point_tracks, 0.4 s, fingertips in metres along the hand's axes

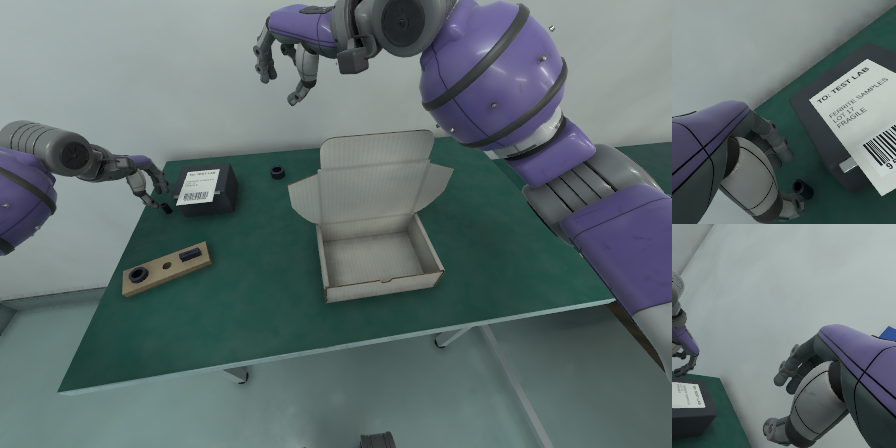R -87 -220 385, -42 29 86, -72 -69 -12, 35, tips 15 22 124, 24 72 125, 6 72 125, -10 41 66. L -423 -66 574, -1 64 77, 15 76 -63, 35, tips 15 -22 125, 24 -72 125, 6 -72 125, -10 -40 66. Base. Camera 456, 0 -64 -77
0: (303.6, 3.0, 0.282)
1: (293.1, 97.0, 0.388)
2: (267.4, 70.8, 0.382)
3 thumb: (0.015, 0.022, 0.124)
4 index: (0.024, 0.072, 0.125)
5 middle: (0.006, 0.072, 0.125)
6 ring: (-0.010, 0.041, 0.066)
10: (122.5, 150.9, 0.482)
11: (152.5, 203.2, 0.557)
12: (159.9, 187.1, 0.592)
13 thumb: (0.015, -0.022, 0.125)
14 index: (0.024, -0.072, 0.125)
15 middle: (0.006, -0.072, 0.125)
16 ring: (-0.010, -0.040, 0.066)
base: (0.000, 0.000, 0.000)

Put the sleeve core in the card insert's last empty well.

0: (303.3, 2.9, 0.282)
1: (293.0, 97.1, 0.388)
2: (267.0, 70.6, 0.382)
5 middle: (0.006, 0.073, 0.125)
6 ring: (-0.010, 0.041, 0.065)
10: (127.9, 157.8, 0.495)
11: (157.0, 206.8, 0.572)
12: (163.0, 193.2, 0.602)
13 thumb: (0.015, -0.028, 0.125)
14 index: (0.024, -0.068, 0.125)
15 middle: (0.006, -0.067, 0.125)
